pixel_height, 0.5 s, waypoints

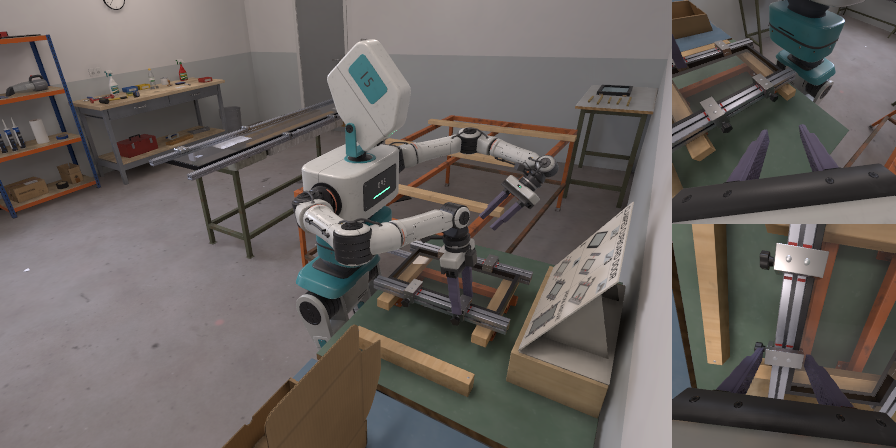R 310 752 936, 14 99 -10, 58 0 82, 76. L 500 710 1319, -69 72 -8, -30 -18 94, 56. Base. Camera 880, -3 47 88, 100 5 0

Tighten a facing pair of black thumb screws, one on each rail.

R458294153530517490464 L489228154512467535484 B500500500
